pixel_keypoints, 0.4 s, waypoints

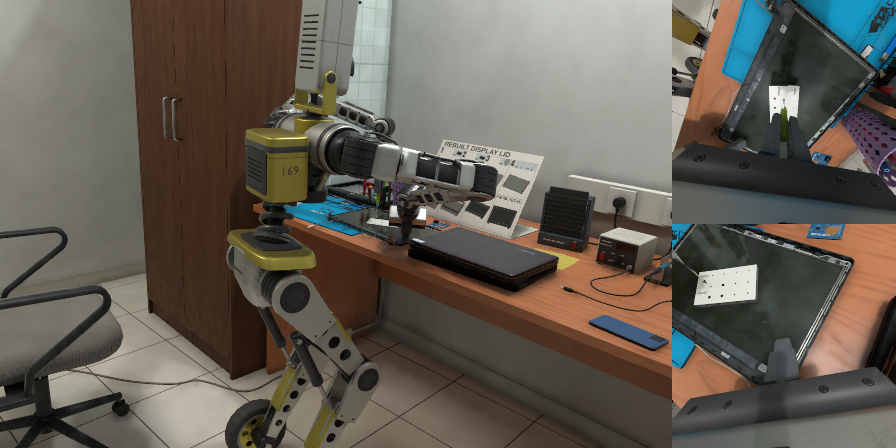R 222 34 1813, 4 56 82, 99 10 -11, 0. L 143 -117 1914, -6 95 30, 48 -24 84, 10. Base. Camera 1320, 4 -96 -29

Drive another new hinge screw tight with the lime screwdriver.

R571483500565515500571516500 L544391499542443497540444501 B500500500
